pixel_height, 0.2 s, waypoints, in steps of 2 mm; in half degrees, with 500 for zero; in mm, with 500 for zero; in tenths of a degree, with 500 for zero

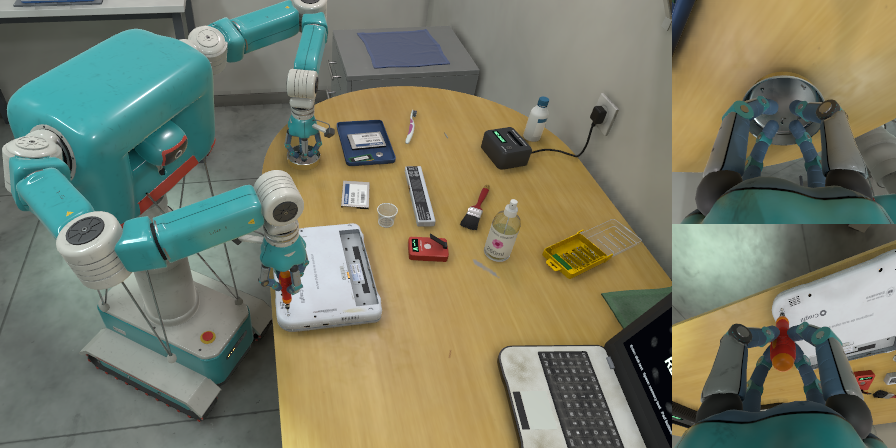R -71 791 660, 2 100 2, 83 -3 56, 17, tips 0 -16 122, 14 0 122, 0 14 122, -16 0 122. L -64 900 1207, 0 100 0, 16 0 -99, 22, tips 0 17 123, 18 0 123, 0 -18 123, -18 0 123. Base. Camera 1674, 2 69 72, 100 -3 0

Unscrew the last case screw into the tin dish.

R286281441500559500485t500531476i461507464m505460463r539507465 L302152388500500500499t500499500i500500500m500500500r500500500 B500500500
